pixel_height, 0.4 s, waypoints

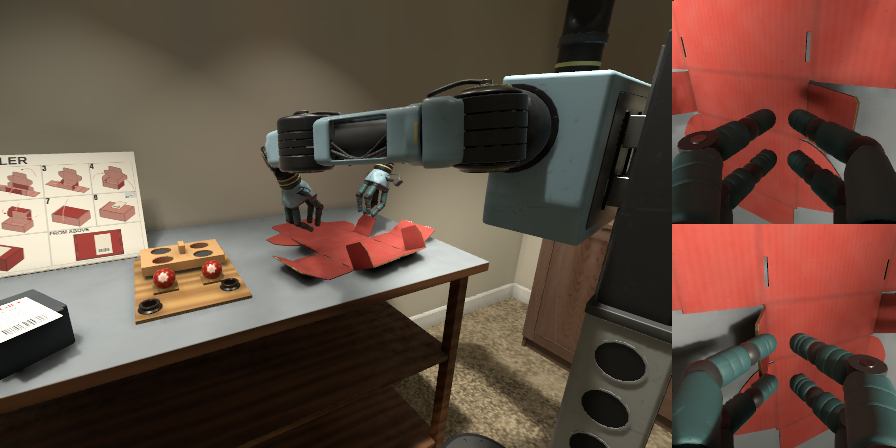R 109 300 1095, -34 90 -29, -68 -44 -59, 9, tips 18 -13 131, 19 12 131, -19 12 131, -19 -13 131. L -69 301 942, 33 90 29, -68 44 -59, 9, tips 19 11 130, 19 -14 131, -19 -14 131, -19 11 130. Base. Camera 385, 1 30 95, 100 -2 0

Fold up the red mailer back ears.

R378208079498500503503t500498501i500501500m500501501r500498501 L291228079502500497502t500502501i500500500m500500500r500502501 B500500500
